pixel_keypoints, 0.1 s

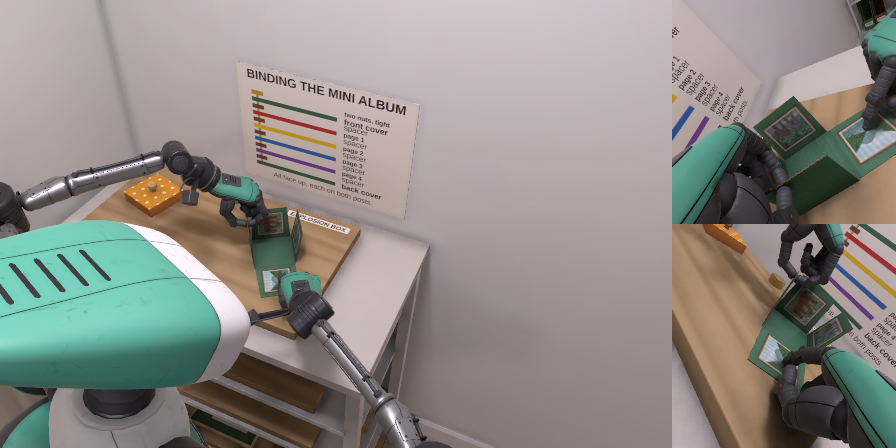R -91 170 1179, -8 53 84, -17 -84 51, 0, tips 32 78 94, 29 110 121, 6 40 64, -10 38 59, -22 38 54. L -186 4 1245, 9 73 67, -98 19 -8, 0, tips 17 -37 106, 19 -51 108, 6 -43 74, -10 -40 66, -21 -39 60. Base. Camera 925, 2 -75 -66

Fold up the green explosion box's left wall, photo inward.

R457585507457633504455620505t500500500i498489503m500500500r500500500l500500500 L402436501408502501420500501t501493495i502509494m500500497r500500498l501500498 B500500500
